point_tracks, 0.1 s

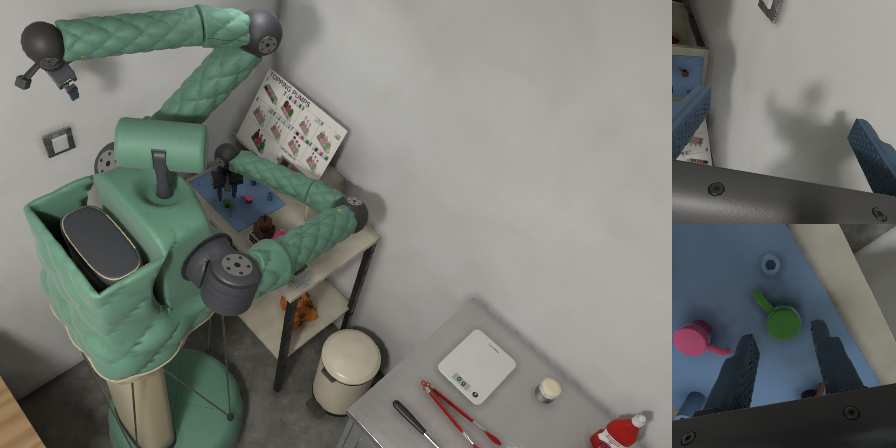R -409 -106 2172, -15 63 76, -92 20 -35, 43. L -687 -366 1433, -31 10 95, -60 -79 -11, 110. Base. Camera 1713, 15 -63 -76
0: (225.9, 172.3, 2.080)
1: (233.9, 193.1, 2.183)
2: (217.6, 196.2, 2.161)
10: (49.6, 57.5, 1.320)
11: (40.2, 53.6, 1.426)
12: (74.5, 96.8, 1.441)
base: (0.000, 0.000, 0.000)

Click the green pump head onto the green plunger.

0: (225.9, 174.6, 2.090)
1: (233.4, 194.1, 2.195)
2: (218.2, 199.4, 2.168)
10: (49.7, 57.6, 1.320)
11: (40.3, 53.6, 1.426)
12: (74.6, 96.8, 1.441)
